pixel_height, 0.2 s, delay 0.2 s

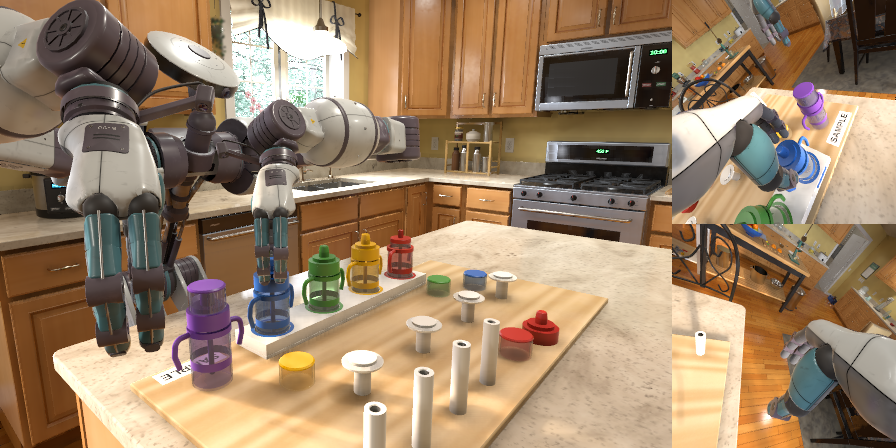R -175 152 373, 1 100 0, 33 0 -94, 80, tips 21 8 154, 34 109 155, 9 108 155. L -110 223 722, -1 100 1, -19 -1 98, 61, tips 21 -17 153, 33 -98 154, 9 -99 154. Base. Camera 373, 0 21 98, 100 0 0

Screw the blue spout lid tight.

R137305221500500500501t500500500m500500500 L269264150500408499501t500500500m500500500 B500500500
